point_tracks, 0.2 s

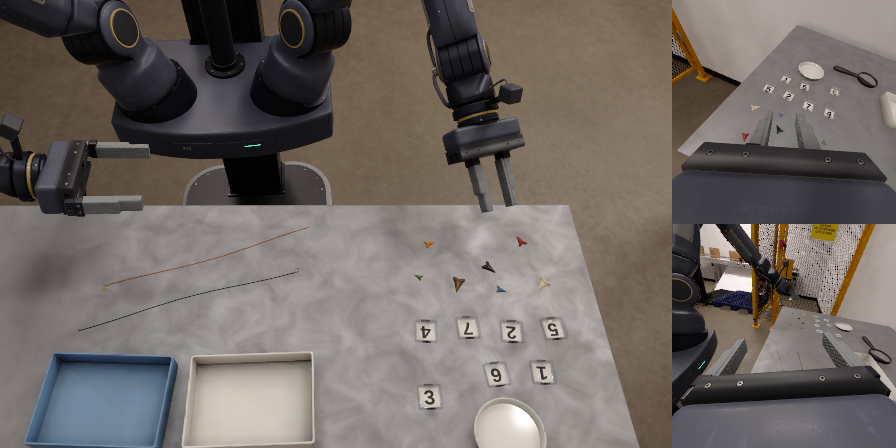R -284 -69 787, 98 -2 20, 17 68 -72, 110. L 250 -35 847, 24 97 -1, -94 23 -26, 33. Camera 817, 0 -55 -83
0: (45.6, 175.4, 0.762)
1: (140.6, 148.5, 0.833)
2: (132.1, 204.6, 0.740)
10: (478.1, 125.1, 0.849)
11: (482.2, 204.2, 0.840)
12: (511.5, 196.8, 0.854)

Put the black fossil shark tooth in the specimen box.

0: (45.5, 175.5, 0.762)
1: (140.5, 148.5, 0.833)
2: (132.0, 204.5, 0.740)
10: (473.3, 142.6, 0.850)
11: (481.2, 221.5, 0.851)
12: (508.8, 211.2, 0.866)
